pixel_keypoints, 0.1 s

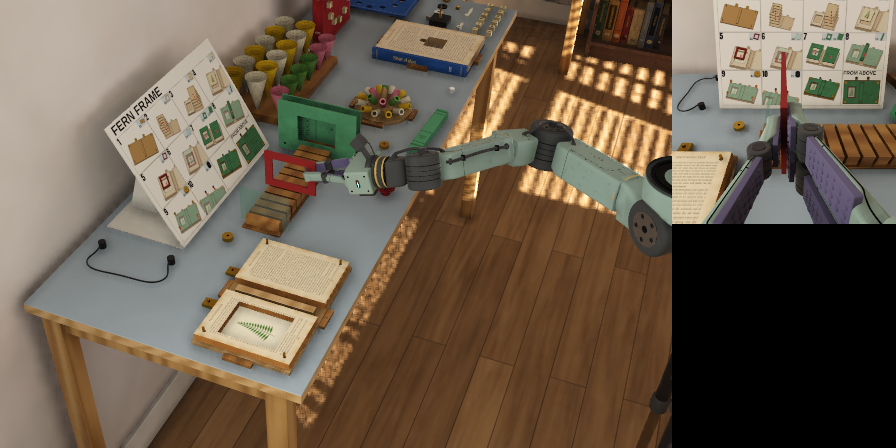R -48 -103 1812, -89 0 46, 38 -58 72, 4. Base. Camera 1220, 1 -77 -63

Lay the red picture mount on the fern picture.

R532419495479425497481418494 B500500500
